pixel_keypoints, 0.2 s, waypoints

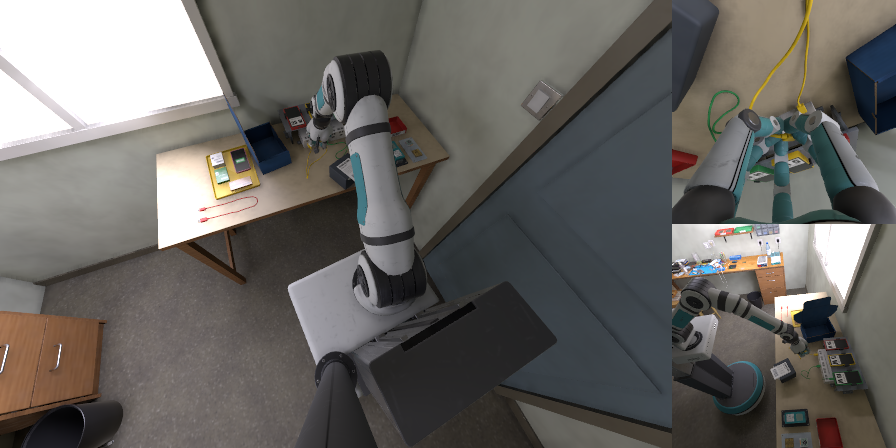R -79 -372 1005, -14 10 99, -46 -89 3, 12, tips 0 -11 143, 10 -4 143, 12 9 145, -12 10 145, -9 -4 143. Base. Camera 1692, 0 -46 -89

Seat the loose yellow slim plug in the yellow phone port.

R485350523484371521483366520t500504498i492503495m489492493r511492492l507503496 B500500500
